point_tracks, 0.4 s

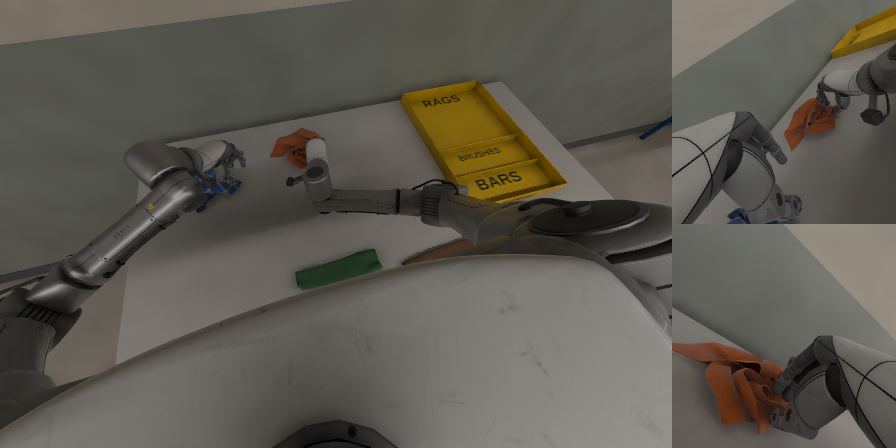R -81 -256 820, -5 -16 99, -3 -99 -16, 16, tips 16 33 134, 26 64 136, 7 65 135, -11 43 72. L -286 -151 656, 8 29 95, -28 93 -26, 27, tips 14 -21 134, 16 -81 136, 7 -47 80, -11 -44 71. Base. Camera 1461, 0 -44 -90
0: (311.1, 147.3, 0.702)
1: (313.0, 158.2, 0.823)
2: (312.6, 148.1, 0.817)
3: (0.016, 0.033, 0.134)
4: (0.026, 0.064, 0.136)
5: (0.007, 0.065, 0.135)
6: (-0.011, 0.043, 0.072)
10: (212.5, 146.2, 0.541)
11: (234.2, 178.4, 0.650)
12: (240.4, 164.6, 0.662)
13: (0.014, -0.021, 0.134)
14: (0.016, -0.081, 0.136)
15: (0.007, -0.047, 0.080)
16: (-0.011, -0.044, 0.071)
base: (0.000, 0.000, 0.000)

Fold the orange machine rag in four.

0: (311.3, 149.4, 0.703)
1: (313.1, 157.8, 0.823)
2: (312.8, 152.0, 0.820)
3: (0.017, 0.040, 0.134)
4: (0.026, 0.054, 0.136)
5: (0.007, 0.057, 0.135)
10: (212.6, 146.1, 0.541)
11: (234.2, 178.4, 0.650)
12: (240.5, 164.5, 0.662)
13: (0.014, -0.020, 0.134)
16: (-0.011, -0.043, 0.071)
